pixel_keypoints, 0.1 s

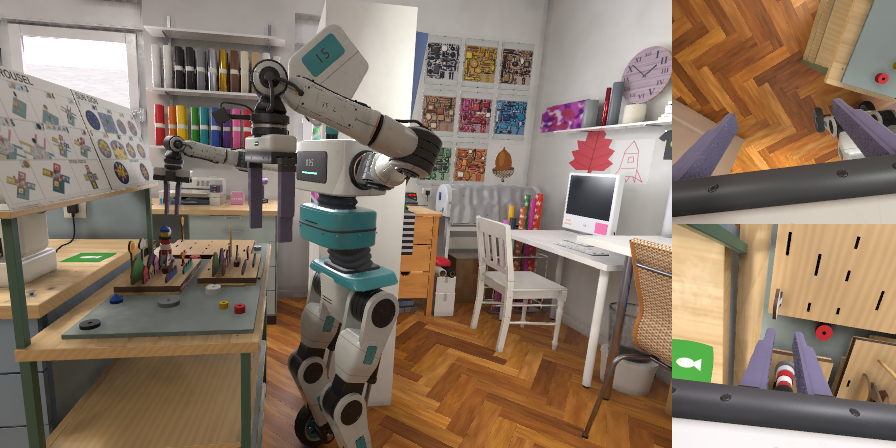R -635 -47 1422, -11 98 16, 98 8 16, 24. L -124 8 681, -4 98 17, -53 -16 83, 128. Base. Camera 416, 4 -98 -17

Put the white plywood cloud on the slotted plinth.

R334442519327487519338489519 L433407500 B500500500
